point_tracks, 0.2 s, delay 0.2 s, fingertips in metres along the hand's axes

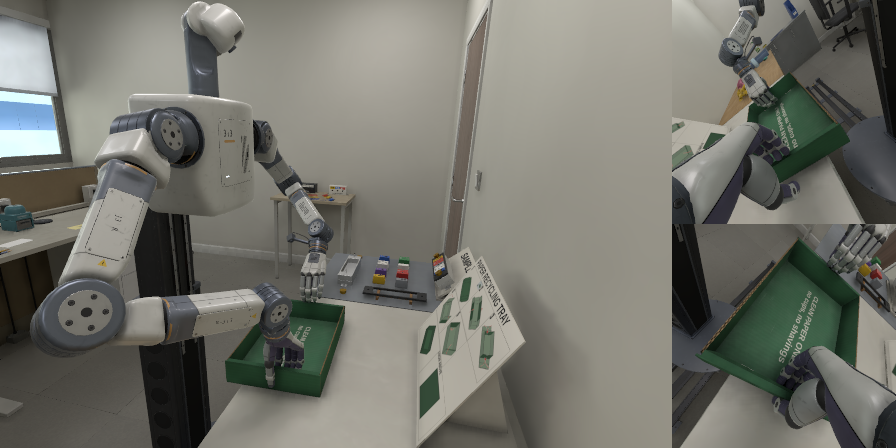R -143 364 807, -11 99 -3, 27 6 96, 15, tips 16 33 122, 21 61 123, 4 65 124, -12 65 120, -27 66 109. L -91 231 1119, -4 99 13, 15 -12 98, 40, tips 15 -19 124, 21 -74 125, 4 -74 125, -13 -75 121, -28 -77 110. Base. Camera 588, 3 -97 -26
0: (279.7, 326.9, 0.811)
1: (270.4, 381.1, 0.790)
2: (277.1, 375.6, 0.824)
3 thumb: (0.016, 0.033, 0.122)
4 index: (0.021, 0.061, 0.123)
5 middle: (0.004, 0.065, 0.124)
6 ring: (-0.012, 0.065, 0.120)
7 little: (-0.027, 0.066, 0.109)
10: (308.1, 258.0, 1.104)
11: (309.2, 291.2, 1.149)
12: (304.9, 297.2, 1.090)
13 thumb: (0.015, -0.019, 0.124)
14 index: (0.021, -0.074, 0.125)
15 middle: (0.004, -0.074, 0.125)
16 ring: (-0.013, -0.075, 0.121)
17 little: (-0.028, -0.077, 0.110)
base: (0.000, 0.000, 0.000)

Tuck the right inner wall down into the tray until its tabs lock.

0: (280.9, 326.1, 0.816)
1: (272.4, 379.0, 0.800)
2: (276.2, 376.0, 0.820)
3 thumb: (0.018, 0.064, 0.109)
4 index: (0.020, 0.047, 0.119)
5 middle: (0.005, 0.053, 0.120)
6 ring: (-0.012, 0.060, 0.120)
7 little: (-0.027, 0.062, 0.109)
10: (308.5, 261.2, 1.106)
11: (309.4, 293.3, 1.157)
12: (304.8, 300.4, 1.094)
15 middle: (0.004, -0.084, 0.129)
16 ring: (-0.013, -0.074, 0.122)
